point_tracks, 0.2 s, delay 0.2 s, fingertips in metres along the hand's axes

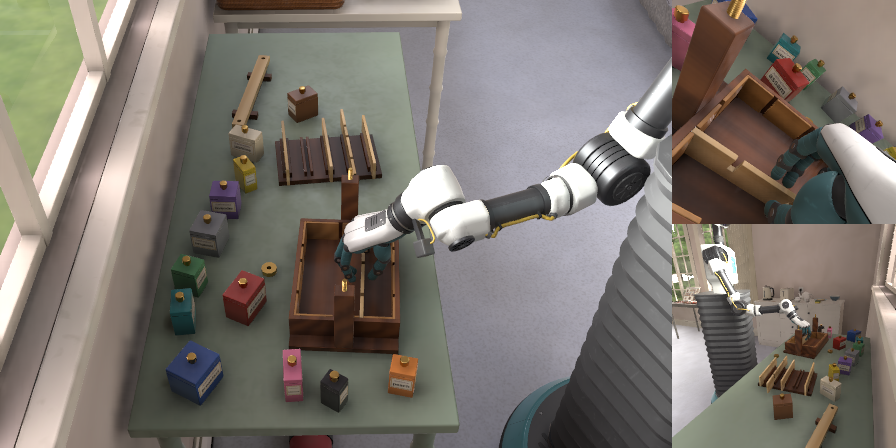R 47 87 1309, -5 70 72, -100 -7 1, 19, tips 15 30 125, 23 64 126, 7 64 126, -10 40 63, -22 40 57. Base. Camera 1030, 0 -71 -70
0: (366.5, 225.2, 1.224)
1: (372.4, 272.9, 1.309)
2: (350.3, 271.2, 1.310)
3 thumb: (0.015, 0.030, 0.125)
4 index: (0.023, 0.064, 0.126)
5 middle: (0.007, 0.064, 0.126)
6 ring: (-0.010, 0.040, 0.063)
7 little: (-0.022, 0.040, 0.057)
base: (0.000, 0.000, 0.000)

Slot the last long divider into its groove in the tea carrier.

0: (366.6, 223.9, 1.222)
1: (372.3, 271.7, 1.308)
2: (350.5, 270.1, 1.308)
5 middle: (0.007, 0.065, 0.126)
6 ring: (-0.010, 0.040, 0.066)
7 little: (-0.021, 0.039, 0.059)
